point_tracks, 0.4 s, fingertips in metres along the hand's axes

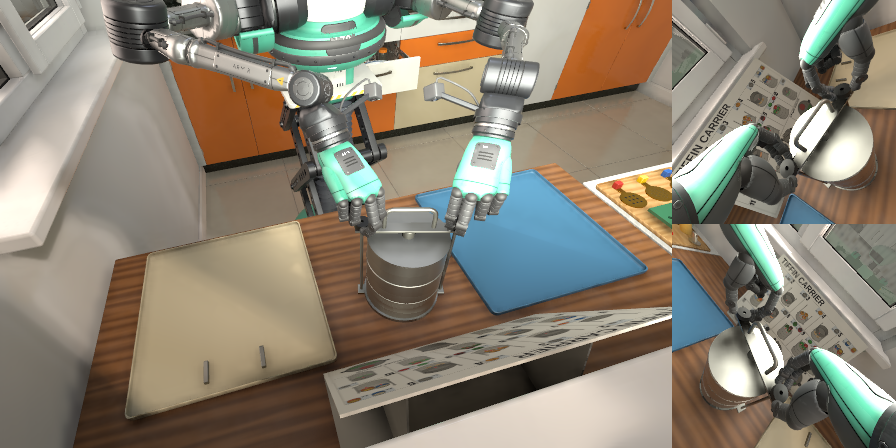R 44 -6 599, 5 71 71, 55 57 -61, 21, tips 14 28 124, 25 64 126, 7 64 125, -10 41 60, -22 40 54. L 205 -9 590, 6 71 71, 41 -66 63, 21, tips 16 -29 125, 24 -64 126, 7 -65 125, -9 -40 59, -21 -40 54. Base. Camera 624, -5 -71 -70
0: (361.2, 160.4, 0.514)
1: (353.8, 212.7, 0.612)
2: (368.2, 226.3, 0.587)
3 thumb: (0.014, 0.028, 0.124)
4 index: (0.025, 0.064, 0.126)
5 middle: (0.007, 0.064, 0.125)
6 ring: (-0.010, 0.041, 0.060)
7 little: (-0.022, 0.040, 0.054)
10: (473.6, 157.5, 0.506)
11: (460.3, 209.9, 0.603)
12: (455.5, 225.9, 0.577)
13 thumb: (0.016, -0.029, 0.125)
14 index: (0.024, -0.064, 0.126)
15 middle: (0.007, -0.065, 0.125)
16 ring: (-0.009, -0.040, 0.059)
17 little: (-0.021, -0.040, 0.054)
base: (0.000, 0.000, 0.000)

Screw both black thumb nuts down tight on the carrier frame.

0: (361.0, 159.8, 0.514)
1: (360.8, 214.0, 0.607)
2: (360.4, 224.6, 0.589)
3 thumb: (0.016, 0.036, 0.123)
4 index: (0.024, 0.058, 0.124)
5 middle: (0.007, 0.062, 0.124)
6 ring: (-0.010, 0.042, 0.059)
7 little: (-0.022, 0.041, 0.053)
10: (474.3, 156.2, 0.505)
11: (463.1, 214.0, 0.594)
12: (452.5, 220.7, 0.584)
13 thumb: (0.015, -0.036, 0.123)
14 index: (0.023, -0.060, 0.125)
15 middle: (0.006, -0.060, 0.124)
16 ring: (-0.010, -0.042, 0.057)
17 little: (-0.021, -0.040, 0.053)
